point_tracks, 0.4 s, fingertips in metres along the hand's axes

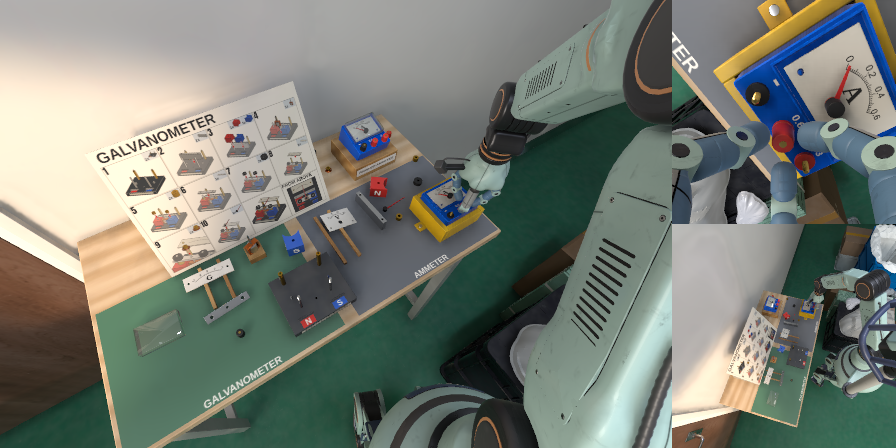R 296 -51 714, 0 53 85, 50 -73 46, 22, tips 0 -19 147, 16 9 147, -17 10 146. Base. Camera 677, 0 -53 -85
0: (486.3, 164.2, 0.613)
1: (461.9, 207.1, 0.705)
2: (467.7, 194.2, 0.724)
3 thumb: (0.000, -0.019, 0.147)
4 index: (0.016, 0.009, 0.147)
5 middle: (-0.017, 0.010, 0.146)
base: (0.000, 0.000, 0.000)

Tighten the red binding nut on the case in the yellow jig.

0: (485.7, 165.1, 0.615)
1: (470.0, 208.2, 0.706)
2: (459.0, 194.4, 0.727)
4 index: (0.016, 0.009, 0.146)
5 middle: (-0.017, 0.009, 0.146)
